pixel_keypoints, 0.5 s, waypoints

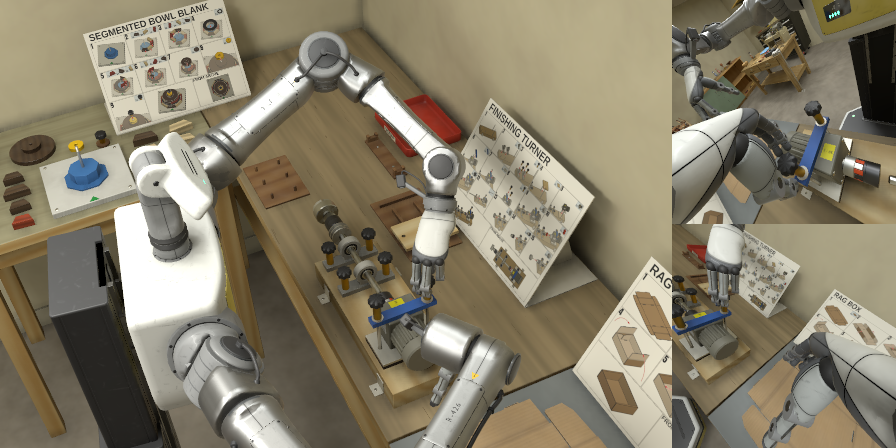R 211 271 1542, -16 70 70, 76 -37 54, 104, tips 9 -10 133, 25 112 135, 7 113 135, -11 113 131. L 181 110 1776, 9 74 67, 27 -66 70, 42, tips 14 -21 134, 26 -79 135, 7 -78 135, -11 -43 67. Base. Camera 1492, -9 -74 -66

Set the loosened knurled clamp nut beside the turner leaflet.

R638669500595757500643707500t500500500i500500500m500500500r500500500 L588516500602577490576586510t501499500i499500500m500500500r500500504 B500500500
